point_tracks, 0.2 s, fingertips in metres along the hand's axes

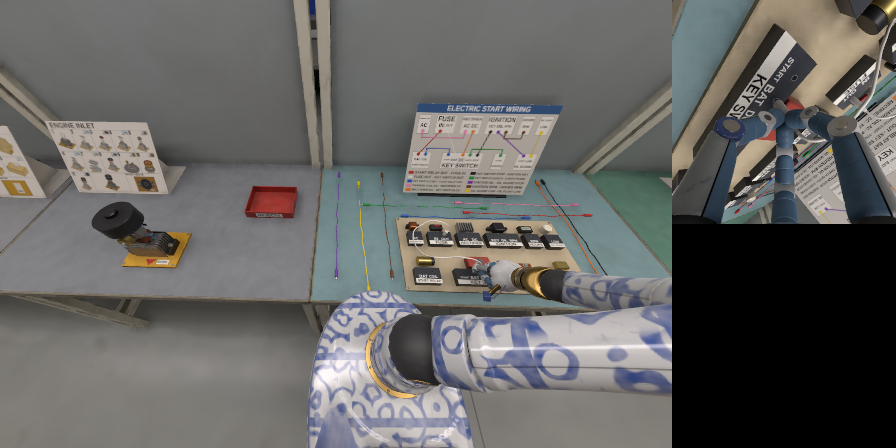R 478 154 739, -6 7 100, -13 -99 6, 1, tips 0 -8 147, 8 5 143, -7 5 144. Base. Head 0 55. Camera 770, 0 -57 -82
0: (510.5, 275.6, 0.619)
1: (480.4, 273.0, 0.738)
2: (479.3, 266.5, 0.740)
3 thumb: (0.000, -0.008, 0.147)
4 index: (0.008, 0.005, 0.143)
5 middle: (-0.007, 0.005, 0.144)
base: (0.000, 0.000, 0.000)
head: (0.000, 0.960)

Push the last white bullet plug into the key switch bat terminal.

0: (509.8, 276.2, 0.622)
1: (479.8, 273.4, 0.741)
2: (478.7, 267.4, 0.742)
3 thumb: (0.000, -0.007, 0.146)
4 index: (-0.003, 0.001, 0.137)
5 middle: (0.004, 0.001, 0.137)
